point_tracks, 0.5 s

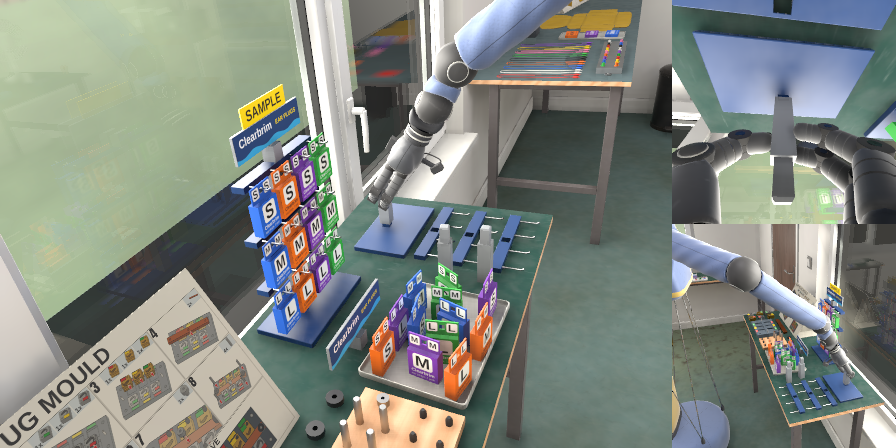R 112 -61 1281, -35 70 62, -42 47 -78, 21, tips 0 -23 158, 15 20 160, -15 20 160. Base. Camera 692, -13 -86 -50
0: (403.4, 158.2, 1.207)
1: (384.7, 193.7, 1.297)
2: (378.7, 201.1, 1.266)
3: (0.000, -0.023, 0.158)
4: (0.015, 0.020, 0.160)
5: (-0.015, 0.020, 0.160)
base: (0.000, 0.000, 0.000)

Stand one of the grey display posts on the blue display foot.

0: (403.8, 163.1, 1.214)
1: (384.0, 199.3, 1.298)
2: (380.2, 204.1, 1.278)
3: (0.000, -0.017, 0.156)
4: (0.015, 0.012, 0.157)
5: (-0.015, 0.012, 0.157)
